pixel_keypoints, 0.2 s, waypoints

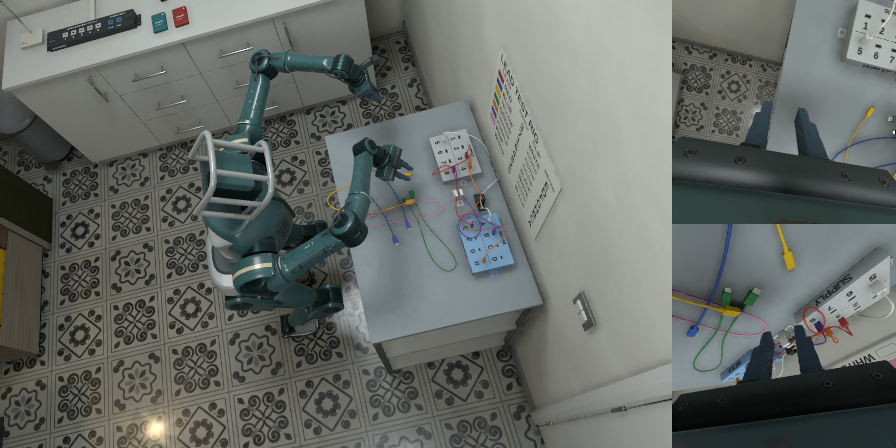R 241 -170 1785, 73 29 62, 27 -95 13, 26. L 140 -447 1838, 57 24 79, 19 89 -41, 29. Base. Camera 1699, -16 -38 -91

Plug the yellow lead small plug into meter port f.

R545397519568427516570407519 L521283500 B500500500
